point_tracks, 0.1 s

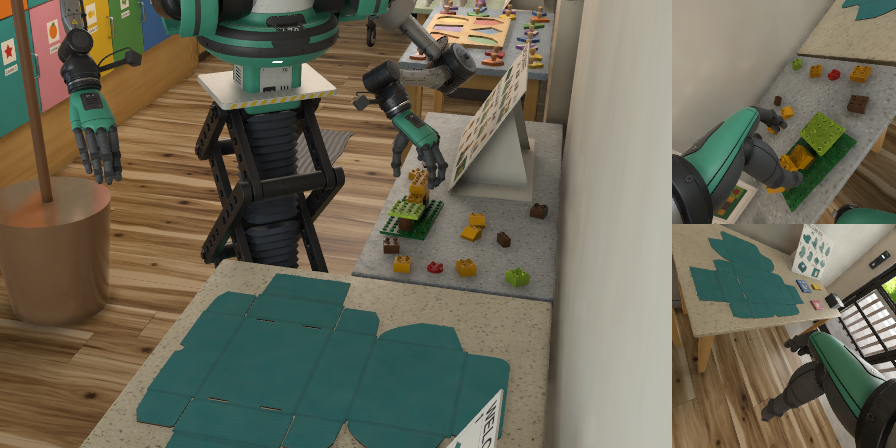R -422 -110 1655, -2 90 44, 44 40 -81, 96, tips 15 -12 123, 21 106 124, 4 106 125, -13 107 122, -28 104 102. L 168 -101 1907, -1 90 45, -80 -27 53, 75, tips 15 -3 124, 24 -92 126, 6 -94 125, -10 -40 66, -21 -39 59. Base. Camera 843, 2 -90 -44
0: (99.6, 101.1, 1.603)
1: (98.9, 152.8, 1.702)
2: (113.5, 174.6, 1.608)
3: (0.015, -0.012, 0.123)
4: (0.021, 0.106, 0.124)
5: (0.004, 0.106, 0.125)
6: (-0.013, 0.107, 0.122)
7: (-0.028, 0.104, 0.102)
10: (417.1, 122.1, 1.853)
11: (395.2, 170.1, 1.932)
12: (433.4, 181.1, 1.882)
13: (0.015, -0.003, 0.124)
14: (0.024, -0.092, 0.126)
15: (0.006, -0.094, 0.125)
16: (-0.010, -0.040, 0.066)
17: (-0.021, -0.039, 0.059)
base: (0.000, 0.000, 0.000)

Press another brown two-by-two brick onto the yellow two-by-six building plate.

0: (99.6, 101.1, 1.603)
1: (99.0, 152.9, 1.702)
2: (113.6, 174.7, 1.608)
10: (409.9, 131.6, 1.812)
11: (395.3, 180.1, 1.892)
12: (418.7, 192.5, 1.836)
13: (0.015, -0.013, 0.124)
14: (0.024, -0.084, 0.125)
15: (0.006, -0.082, 0.125)
